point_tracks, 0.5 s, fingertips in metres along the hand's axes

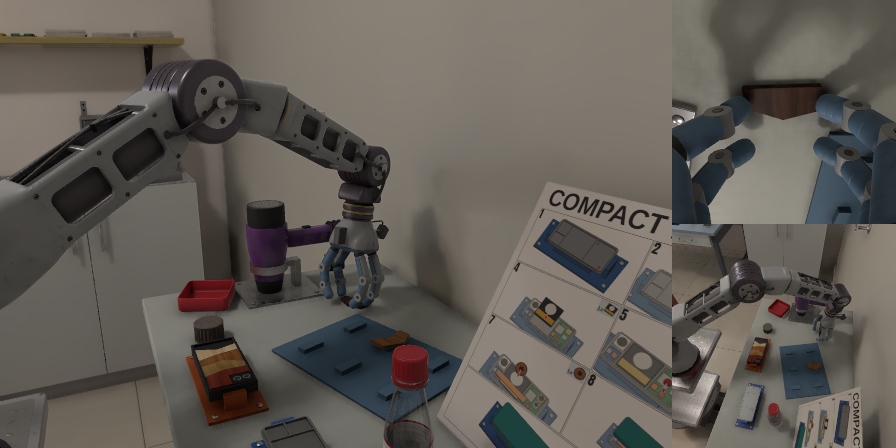R 23 137 1042, -11 98 14, 72 18 -67, 47, tips 18 -31 146, 18 31 146, -18 31 147, -18 -32 146. Base. Camera 436, -1 -96 -27
0: (354.4, 233.0, 1.026)
1: (334.6, 289.6, 1.065)
2: (360.1, 298.8, 1.020)
3 thumb: (0.018, -0.031, 0.146)
4 index: (0.018, 0.031, 0.146)
5 middle: (-0.018, 0.031, 0.147)
6 ring: (-0.018, -0.032, 0.146)
base: (0.000, 0.000, 0.000)

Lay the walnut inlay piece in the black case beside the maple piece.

0: (354.2, 235.3, 1.027)
1: (337.8, 293.0, 1.060)
2: (356.4, 299.8, 1.027)
3 thumb: (0.018, -0.026, 0.146)
4 index: (0.018, 0.026, 0.146)
5 middle: (-0.018, 0.026, 0.147)
6 ring: (-0.018, -0.027, 0.146)
